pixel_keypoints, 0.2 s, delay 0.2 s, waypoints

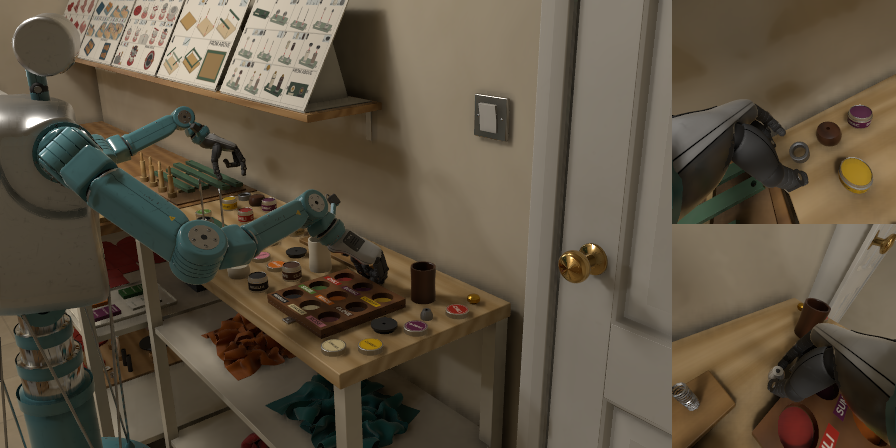R 83 118 1554, 25 71 66, 82 20 -53, 10, tips 16 30 124, 16 66 126, 7 43 74. L -321 -154 2155, 25 97 0, -83 21 -51, 42, tips 15 -7 124, 15 -86 125, 6 -43 74. Base. Camera 656, -4 -94 -34

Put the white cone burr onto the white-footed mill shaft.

R524521499532575498540578501t501516495i502484496m500500495 L386368500387426501404421499t500500500i500500500m500500500
